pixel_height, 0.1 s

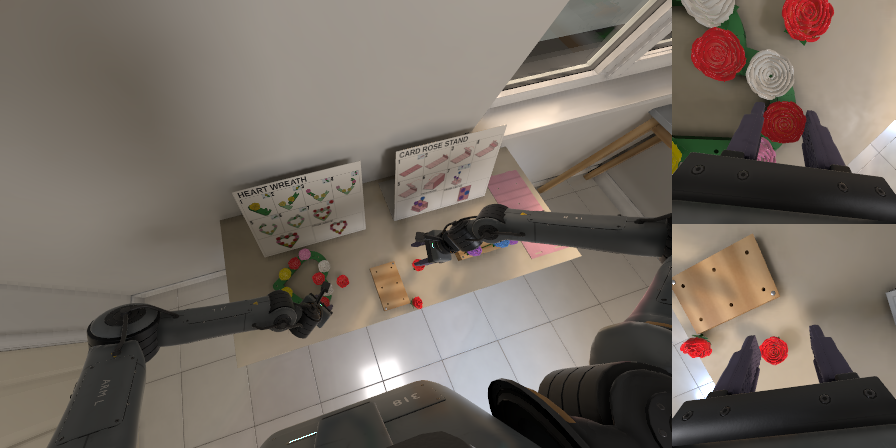R 286 785 192, -30 95 -1, -5 0 100, 57. L -45 858 33, 20 95 24, 76 0 -65, 44. Base. Camera 893, 0 93 36, 100 0 0

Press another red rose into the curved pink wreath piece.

R417253107 L322302034500500500490 B500500500
